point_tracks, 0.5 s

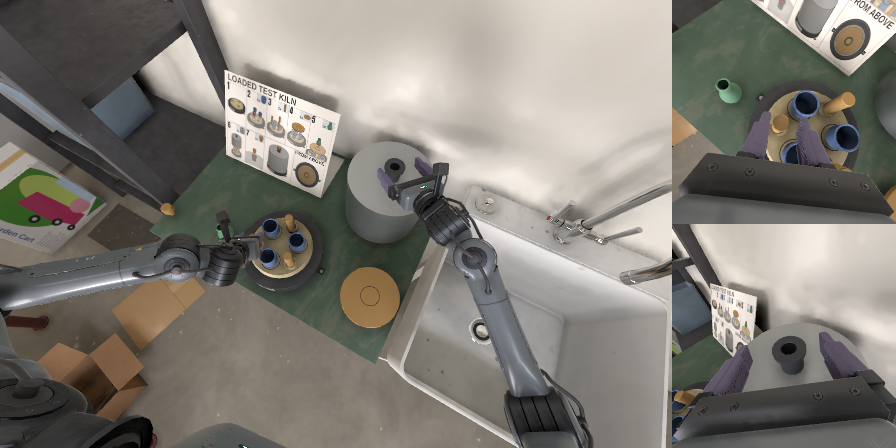R 164 -139 691, -31 -69 66, 95 -30 14, 94. L -238 39 759, -2 -22 98, 100 -5 1, 38. Base. Head 20 66. Camera 860, 0 -41 -91
0: (423.8, 198.0, 0.613)
1: (378.5, 174.7, 0.684)
2: (419.2, 162.7, 0.699)
10: (235.6, 250.6, 0.641)
11: (260.4, 236.4, 0.759)
12: (239.7, 237.4, 0.758)
base: (0.000, 0.000, 0.000)
head: (0.347, 1.151)

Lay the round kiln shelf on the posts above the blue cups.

0: (423.8, 198.1, 0.612)
1: (378.5, 174.8, 0.684)
2: (419.3, 162.8, 0.699)
10: (229.5, 256.1, 0.619)
11: (263.9, 234.2, 0.721)
12: (244.2, 233.7, 0.733)
head: (0.346, 1.151)
